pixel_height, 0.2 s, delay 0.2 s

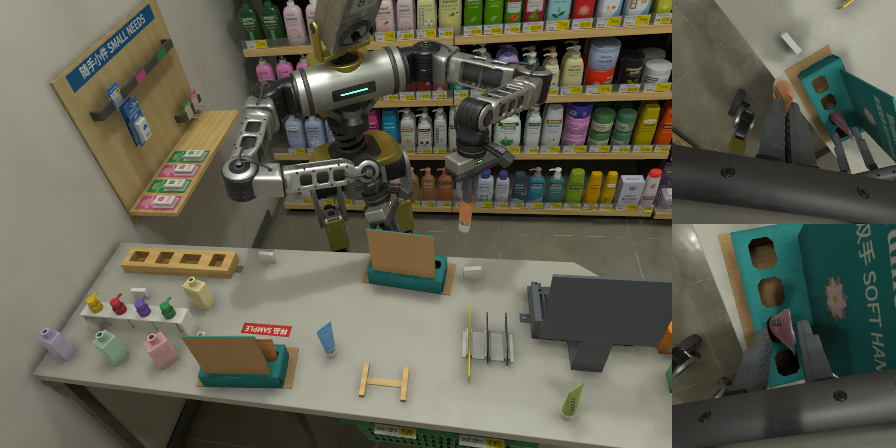R 14 913 880, 26 92 -30, -30 -21 -93, 26. L 191 792 882, -3 100 -8, -87 -7 -49, 2. Base. Camera 1027, -10 68 72, 99 15 0

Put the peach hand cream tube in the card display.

R382224162504520497500 L444202204493436511502 B500500500
